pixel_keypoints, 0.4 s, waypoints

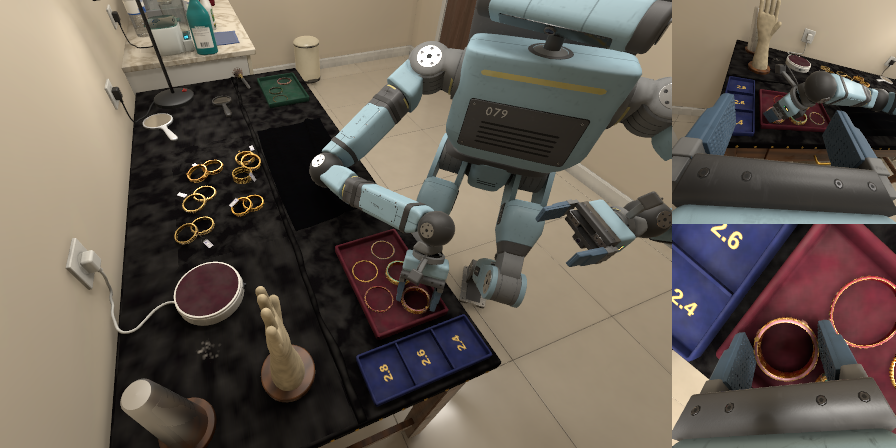R 187 172 763, -17 93 32, -94 -25 23, 67. L 427 21 622, -98 19 -7, -19 -79 58, 94. Camera 709, 0 -67 -74

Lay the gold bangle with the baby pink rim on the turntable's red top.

R591519452595601455559583456
